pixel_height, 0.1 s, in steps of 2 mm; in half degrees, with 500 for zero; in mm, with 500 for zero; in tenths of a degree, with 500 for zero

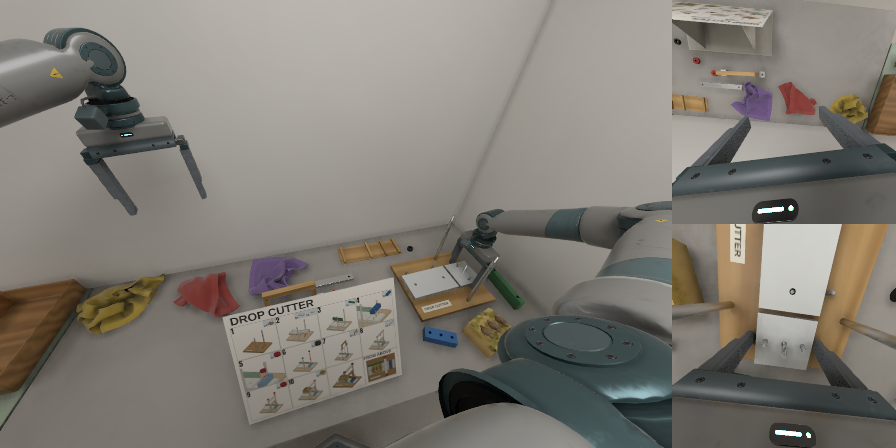R 496 710 547, 0 100 0, -26 0 97, 112. L -380 286 424, 0 100 0, -89 0 -46, 128. Base. Camera 1571, 0 65 76, 100 0 0

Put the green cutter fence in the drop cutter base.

R467265451501496500500 L167199642 B500500500
